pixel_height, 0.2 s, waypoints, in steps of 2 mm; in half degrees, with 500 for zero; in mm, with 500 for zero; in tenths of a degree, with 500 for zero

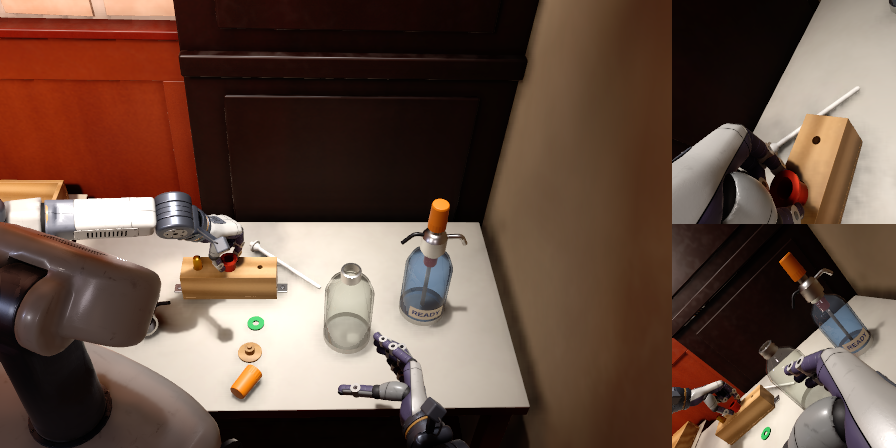R 78 934 651, -84 17 51, 52 0 86, 96, tips 15 -12 123, 21 106 124, 4 106 125, -13 107 122, -28 104 102. L -189 1037 974, 0 100 0, -62 0 -79, 11, tips 15 -28 124, 16 -64 126, 6 -44 67, -9 -40 59, -21 -40 54. Base. Camera 1884, 2 69 73, 100 -4 0

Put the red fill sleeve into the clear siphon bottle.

R362363475t500500500 L227252436500500500489t501485495i502516495m500500498r500500499l500500499
